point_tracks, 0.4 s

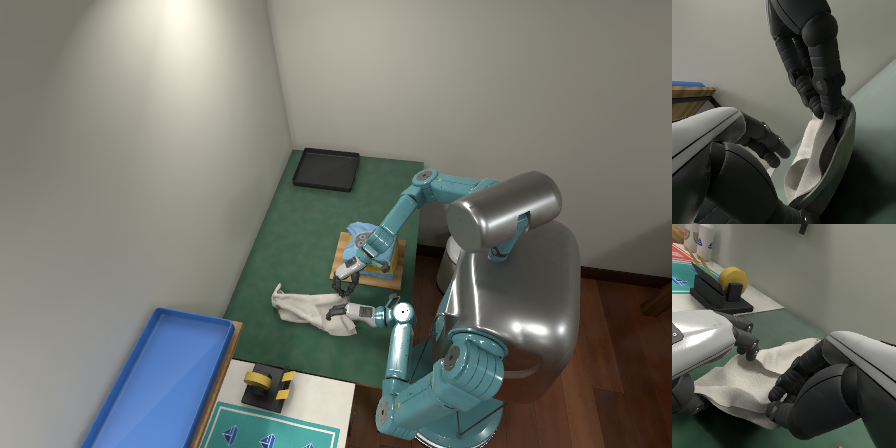R 33 232 1243, -4 87 49, -99 5 -15, 0, tips 16 43 122, 21 57 124, 4 55 123. L 13 313 1222, -58 46 68, 81 42 41, 62, tips 15 -8 125, 21 -85 125, 4 -85 125. Base. Camera 1195, -5 -62 -78
0: (346.6, 263.0, 1.184)
1: (347.7, 291.8, 1.245)
2: (341.8, 292.3, 1.242)
3: (0.016, 0.043, 0.122)
4: (0.021, 0.057, 0.124)
5: (0.004, 0.055, 0.123)
10: (361.7, 306.8, 1.141)
11: (348.9, 321.6, 1.239)
12: (328.9, 313.8, 1.206)
13: (0.015, -0.008, 0.125)
14: (0.021, -0.085, 0.125)
15: (0.004, -0.085, 0.125)
base: (0.000, 0.000, 0.000)

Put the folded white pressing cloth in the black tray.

3: (0.017, 0.052, 0.119)
4: (0.020, 0.048, 0.121)
5: (0.004, 0.053, 0.122)
10: (363.3, 307.4, 1.142)
11: (349.0, 321.4, 1.239)
12: (330.8, 313.7, 1.208)
13: (0.015, -0.011, 0.125)
14: (0.021, -0.080, 0.125)
15: (0.004, -0.080, 0.125)
base: (0.000, 0.000, -0.001)
